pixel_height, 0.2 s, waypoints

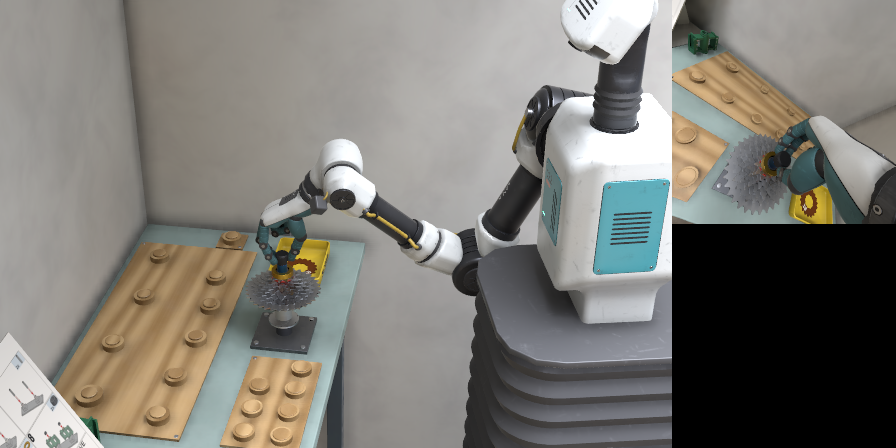R -97 1034 1583, -1 100 0, -98 -1 18, 14, tips 8 32 123, 24 60 124, 5 62 125, -10 43 56, -22 42 51. Base. Camera 1208, 0 52 85, 100 0 0

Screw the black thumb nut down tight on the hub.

R281255175500508500487t518531486i497487495m500482491r500500500l500500500 B500500501
